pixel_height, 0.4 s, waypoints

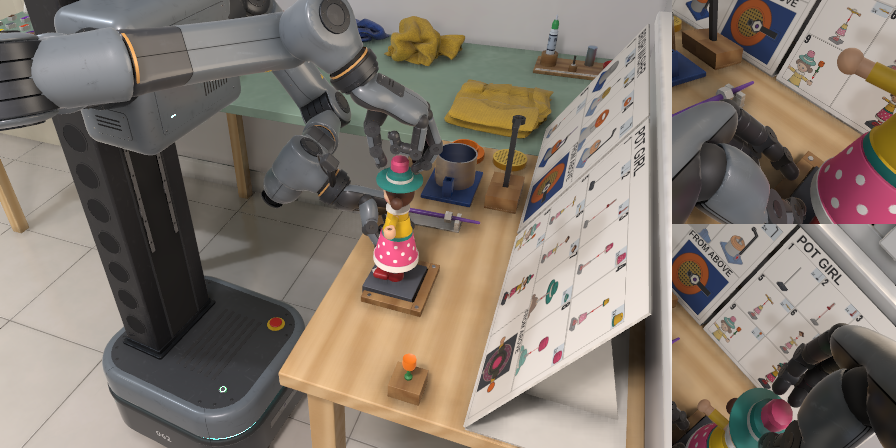R 77 439 733, 0 100 0, 99 0 -15, 34, tips 17 22 123, 26 72 124, 6 72 124, -13 40 65. L 83 647 784, 32 64 -70, -86 -11 -49, 6, tips 17 -31 123, 25 -62 125, 6 -44 75, -13 -40 67. Base. Camera 680, -2 60 80, 100 3 0

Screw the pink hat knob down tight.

R399158240500478500489t500506500i500494500m500492500r500500501 L395250032t500501500i501500500m500500499r500500500 B500500500
